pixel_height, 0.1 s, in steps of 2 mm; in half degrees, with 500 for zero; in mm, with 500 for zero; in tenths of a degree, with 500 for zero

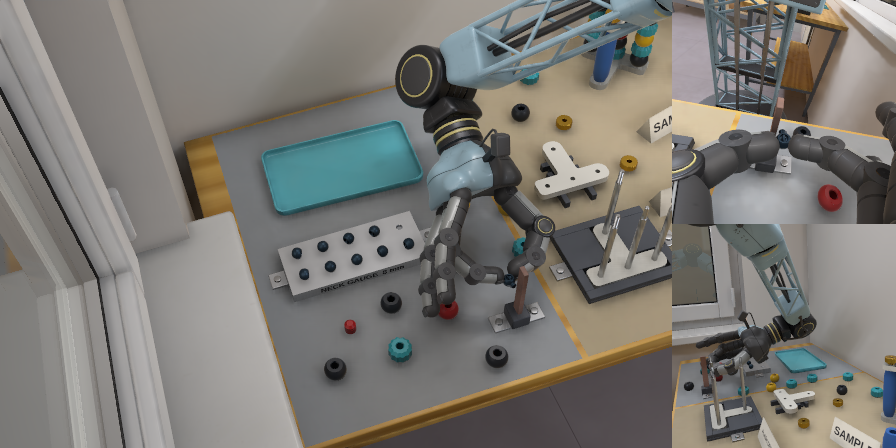R 142 862 587, 25 36 -90, -93 -16 -32, 7, tips 0 -17 159, 30 94 176, 0 14 160, -30 94 176. Base. Camera 1715, -6 78 62, 100 8 0

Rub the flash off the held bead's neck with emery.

R508267437500500500493t500509494i500501500m500485491r500501500 B500500500
